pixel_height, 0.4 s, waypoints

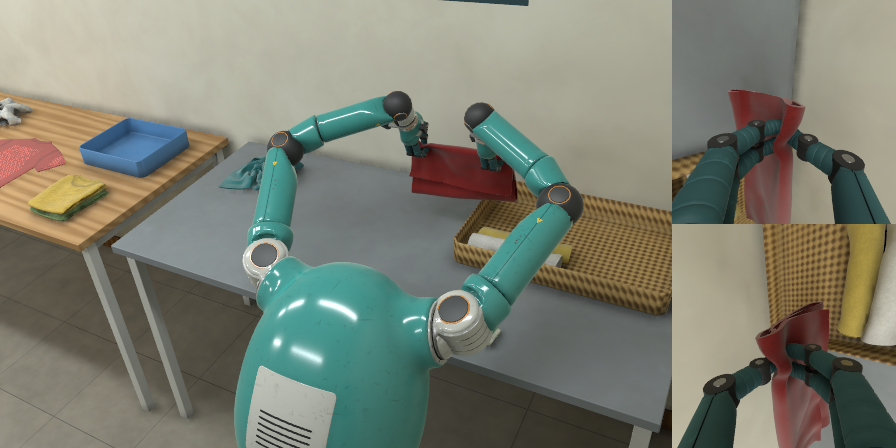R 336 897 1560, 30 79 54, -39 62 -68, 3, tips 0 -11 144, 12 9 144, -12 10 144. L 154 897 1664, 30 79 54, 38 -62 69, 2, tips 0 10 144, 12 -8 144, -12 -10 145. Base. Camera 1153, -5 56 82, 100 10 0

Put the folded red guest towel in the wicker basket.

R496158255500500500497t500520489i500488495m500486494 L422145256500500500498t500480489i500514494m500514493 B507434500
